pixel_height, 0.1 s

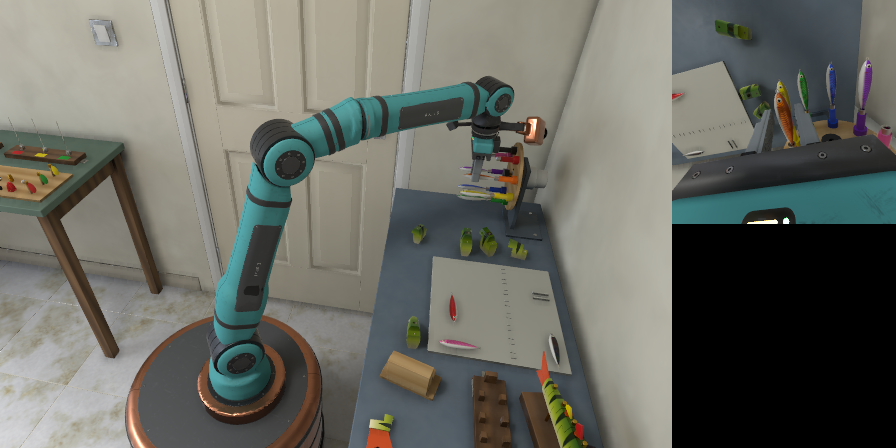R 390 671 1100, 1 100 0, 21 0 98, 29. Base. Camera 875, 0 61 79, 100 0 0

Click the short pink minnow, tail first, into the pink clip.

R469168228501498497500 B500500500
